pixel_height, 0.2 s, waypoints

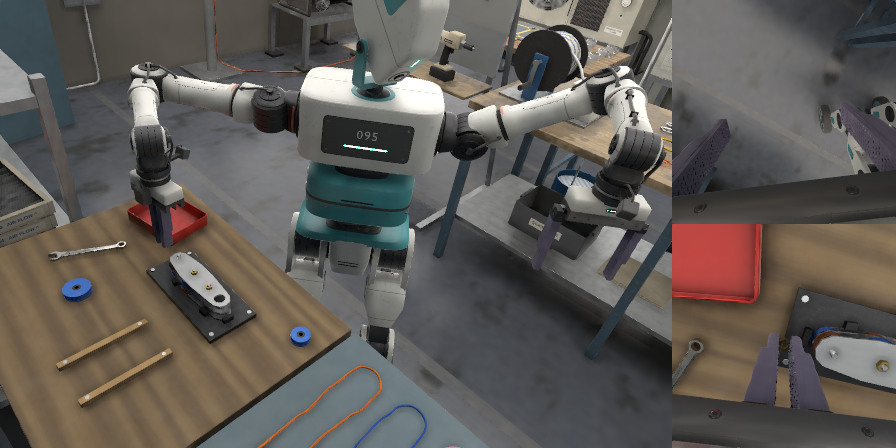R -330 771 892, 0 100 0, 77 0 -64, 12. L 518 604 704, 0 100 0, -99 0 11, 128. Base. Camera 845, 6 61 79, 100 -9 0

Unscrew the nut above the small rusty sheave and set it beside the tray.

R160243046500519500488 L572266242 B500500500
